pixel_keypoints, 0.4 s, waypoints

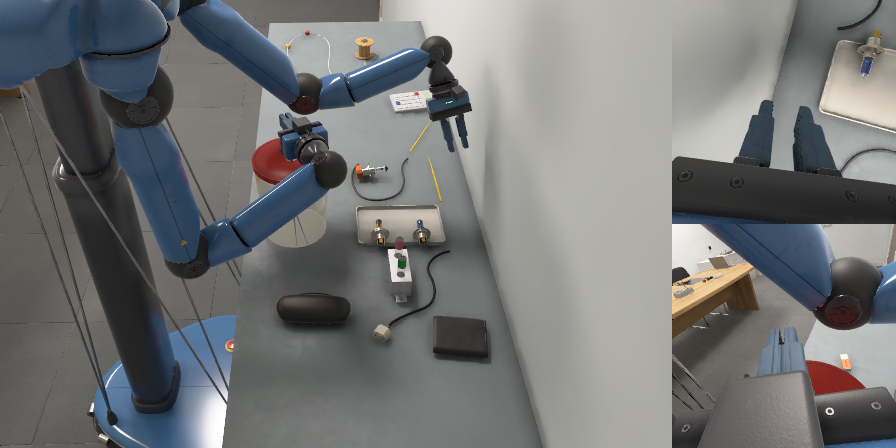R -110 -228 1475, -43 -54 72, 90 -28 32, 3. L 292 -190 1601, 28 92 28, -96 27 7, 23. Base. Camera 1096, 0 -75 -66

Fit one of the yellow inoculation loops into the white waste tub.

R475420519451385520458382519 L608308500610385500630377500
